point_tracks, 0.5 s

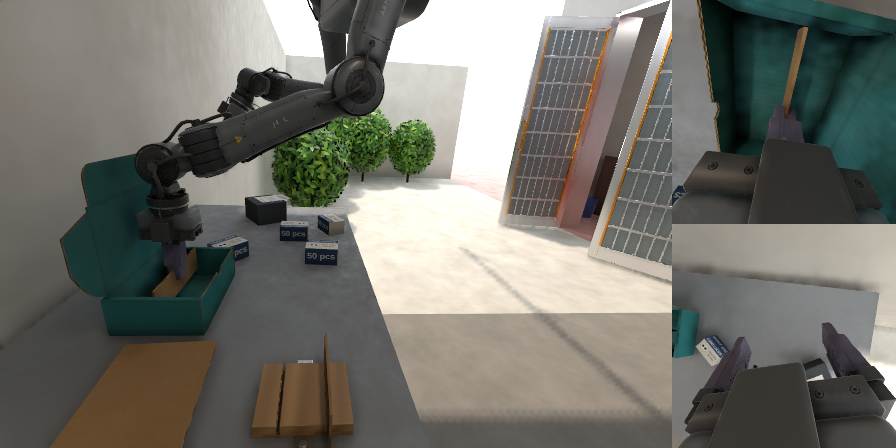R -364 -255 970, -53 85 8, -37 -31 87, 94. L -309 91 611, -5 95 32, -100 -2 -7, 2. Base. Camera 362, 5 -95 -32
0: (236.8, 106.8, 0.961)
1: (218.3, 142.4, 0.920)
2: (216.6, 139.4, 1.020)
10: (168.7, 210.9, 0.572)
11: (170.4, 269.8, 0.610)
12: (182.2, 269.9, 0.611)
base: (0.000, 0.000, 0.000)

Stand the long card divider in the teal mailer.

0: (236.8, 106.9, 0.960)
1: (218.2, 142.5, 0.920)
2: (216.6, 139.4, 1.019)
10: (170.3, 221.4, 0.578)
11: (172.3, 279.1, 0.616)
12: (182.8, 279.2, 0.617)
